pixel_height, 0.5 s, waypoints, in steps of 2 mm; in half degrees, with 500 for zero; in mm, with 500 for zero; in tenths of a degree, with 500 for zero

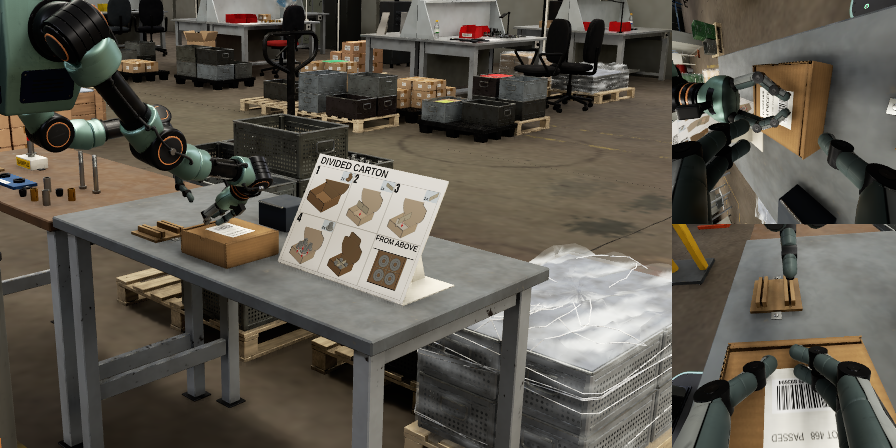R -318 640 2260, -54 65 53, 70 0 71, 14, tips 0 -15 146, 12 14 146, -12 17 148. L -370 570 2329, 53 67 -52, -47 74 47, 69, tips 0 44 145, 12 -43 147, -12 -42 146. Base. Camera 1548, 0 28 96, 100 -1 0

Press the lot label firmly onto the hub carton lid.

R220201481500500501552t500472500i500529500m500526499 L195186488500500500501t500501500i500500500m500500500 B500500500
